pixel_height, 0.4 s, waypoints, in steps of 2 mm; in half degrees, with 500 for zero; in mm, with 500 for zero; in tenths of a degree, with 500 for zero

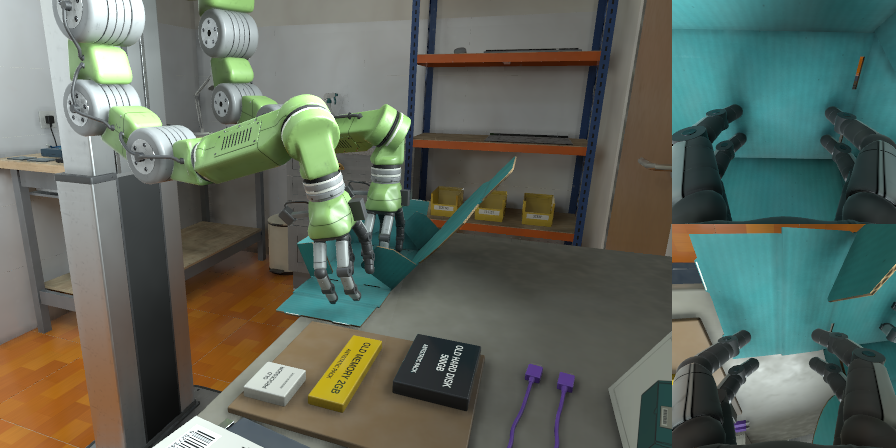R 28 293 722, 27 96 10, 33 -19 93, 66, tips 19 -44 147, 18 38 147, -18 38 147, -18 -39 147. L 102 322 943, 1 100 -1, 37 0 93, 90, tips 19 53 147, 18 -54 147, -18 -53 147, -18 53 147. Base. Camera 1189, 0 27 96, 100 -1 0

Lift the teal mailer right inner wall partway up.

R318286450521499498511t500497500i500508500m500509500r500492499 L382257427501500501497i500503501m500500499r500492501 B500500500
